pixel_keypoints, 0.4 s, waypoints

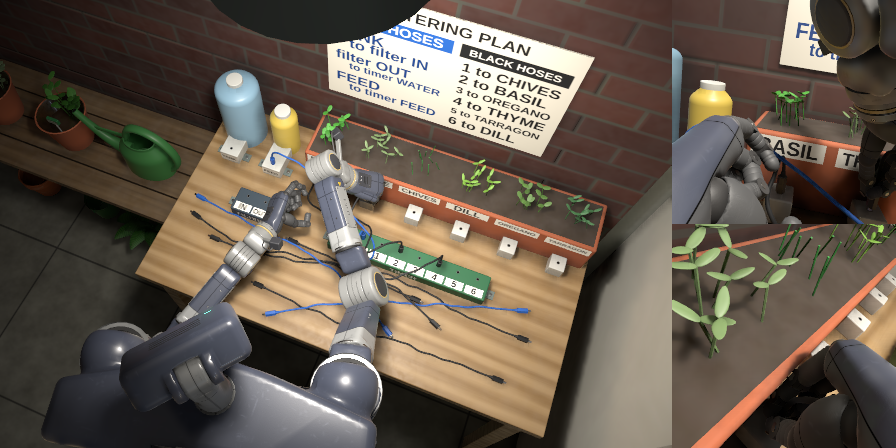R 84 -91 1639, -1 24 97, 100 4 0, 0, tips 17 43 124, 25 53 126, 5 41 119, -10 41 61, -21 40 55. L -67 -51 1581, 79 -11 61, 13 99 1, 26, tips 16 -19 107, 16 -75 107, 6 -43 74, -10 -40 66, -21 -39 60. Base. Camera 2372, -2 -42 -91

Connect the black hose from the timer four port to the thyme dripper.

R533433512525454511536455511t499503499i499497498m502509506r500500500l500500500 L434475501474482501472456501t500501499i500500500m500500501r500500499l500500500 B500500500
